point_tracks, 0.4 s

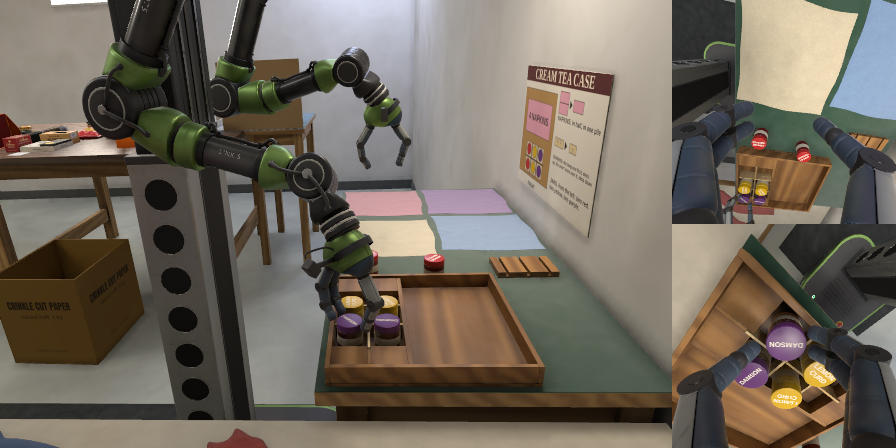R 24 153 771, 4 93 36, -71 -22 67, 49, tips 0 -34 145, 12 33 147, -12 33 147. L 116 -155 1142, 5 93 35, 100 -5 1, 61, tips 0 40 145, 12 -39 146, -12 -39 146. Base. Camera 487, -5 -93 -35
0: (346.7, 249.1, 0.728)
1: (365.0, 322.5, 0.748)
2: (334.5, 307.8, 0.794)
3: (0.000, -0.034, 0.145)
4: (0.012, 0.033, 0.147)
5: (-0.012, 0.033, 0.147)
10: (381.7, 110.5, 1.100)
11: (398.6, 159.2, 1.142)
12: (365.7, 160.9, 1.141)
13: (0.000, 0.040, 0.145)
14: (0.012, -0.039, 0.146)
15: (-0.012, -0.039, 0.146)
base: (0.000, 0.000, 0.000)

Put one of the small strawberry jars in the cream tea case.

0: (360.8, 222.9, 0.751)
1: (379.0, 294.4, 0.771)
2: (346.9, 282.5, 0.815)
4: (0.012, 0.032, 0.147)
5: (-0.012, 0.032, 0.147)
10: (381.6, 110.4, 1.100)
11: (398.5, 159.2, 1.143)
12: (365.6, 160.9, 1.142)
